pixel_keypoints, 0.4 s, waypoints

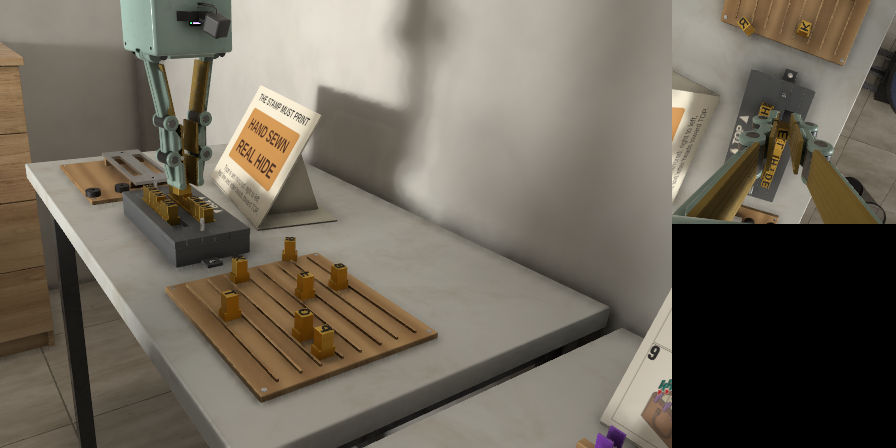R -215 -77 858, -4 93 37, -69 24 -68, 15. Camera 369, 6 -93 -36

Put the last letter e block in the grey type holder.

R338322512348445503335447518
